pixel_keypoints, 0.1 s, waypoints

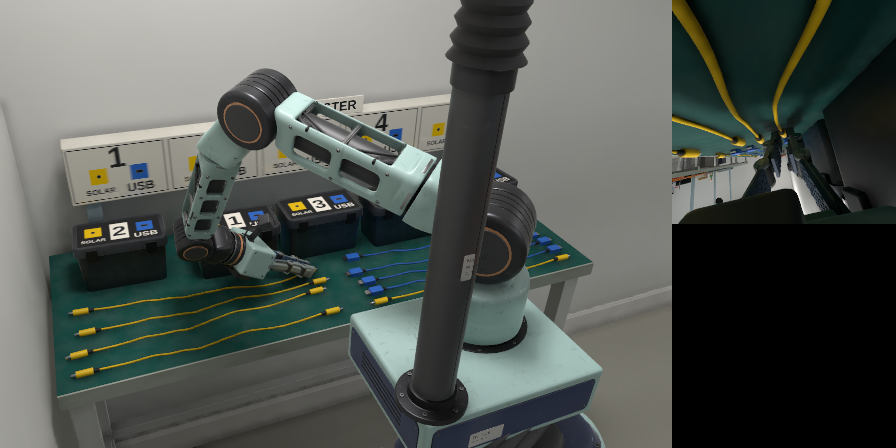R -71 94 1333, 68 24 69, -56 -45 70, 10. Camera 795, 4 -85 -52

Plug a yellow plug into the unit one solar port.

R417525477464548480458541475
